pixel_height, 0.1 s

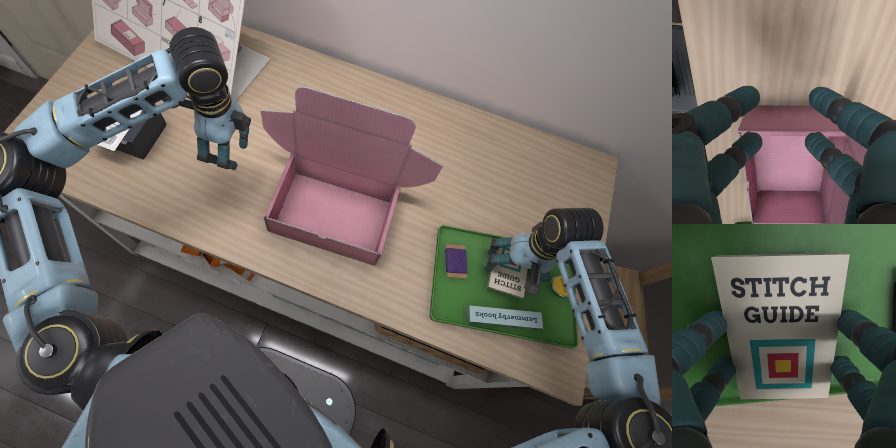R 420 825 252, 0 100 0, -95 0 31, 70, tips 18 -44 131, 19 42 131, -19 42 131, -19 -44 131. L -162 673 421, 0 100 -1, 30 0 95, 31, tips 18 24 131, 19 -24 131, -19 -24 131, -19 24 131. Base. Camera 862, 5 92 38, 100 -6 0

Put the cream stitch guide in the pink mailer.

R516261066500500500485t500508500i500486499m500486499r500515499 L228149189500500500501t500500500i500500500m500500500r500500500 B500500500
